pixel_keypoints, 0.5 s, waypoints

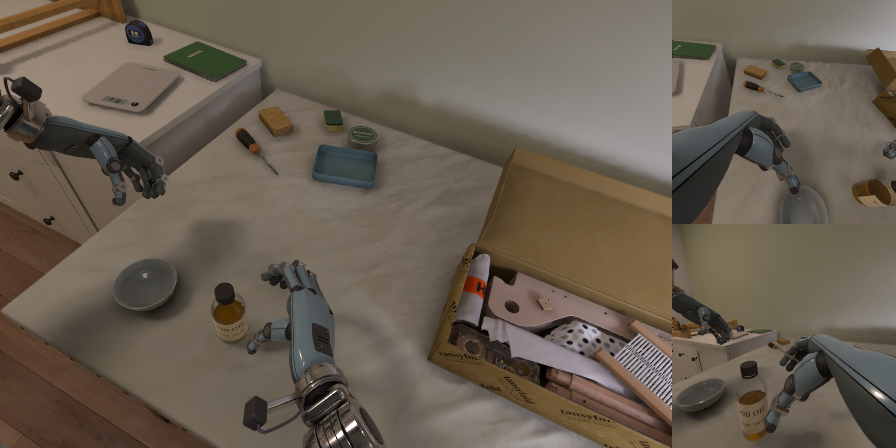R -111 134 581, -73 25 63, 15 -85 51, 93, tips 16 35 127, 25 144 127, 7 144 128, -11 144 123, -27 145 107. L -340 -55 643, 36 92 11, -38 25 -89, 60, tips 16 -51 128, 25 -127 127, 6 -127 127, -11 -128 122, -27 -131 106. Camera 643, 9 -66 -75

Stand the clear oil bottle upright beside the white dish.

R507605459438675465454572464t500500500i500500500m500501500r500501500l499503499 L272352500282457504320445497t500499500i500500500m500499500r500500500l500500500
